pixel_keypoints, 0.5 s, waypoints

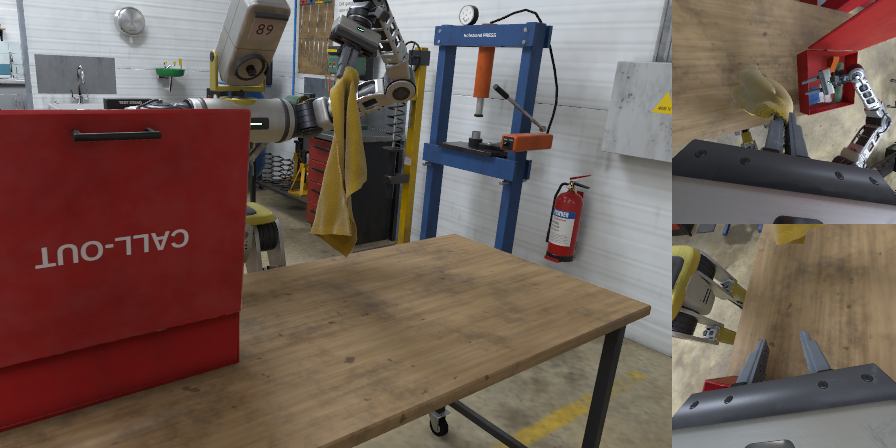R -226 17 1208, 35 58 74, 80 23 -55, 44. L 18 -352 1281, -29 95 -15, -88 -32 -36, 5. Base. Camera 573, 5 -96 -28

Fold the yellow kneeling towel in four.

R379478505400511509419519515 L516205495495272504502275497 B500500500
